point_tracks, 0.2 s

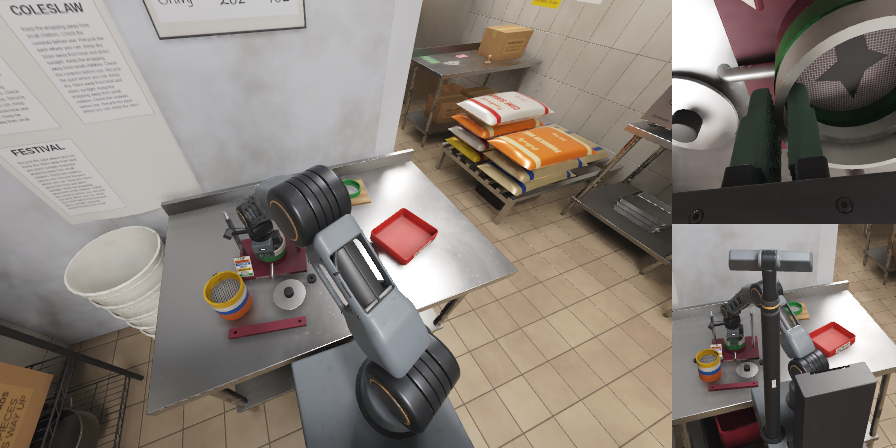R -216 94 798, 0 66 75, -16 -74 65, 8. Base. Head -18 48. Camera 747, 0 -66 -75
0: (259.2, 228.0, 0.708)
1: (267.7, 255.7, 0.789)
2: (267.8, 248.6, 0.807)
base: (0.000, 0.000, 0.000)
head: (-0.317, 0.843)

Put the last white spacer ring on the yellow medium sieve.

0: (258.4, 226.0, 0.702)
1: (267.1, 253.1, 0.785)
2: (267.2, 248.0, 0.798)
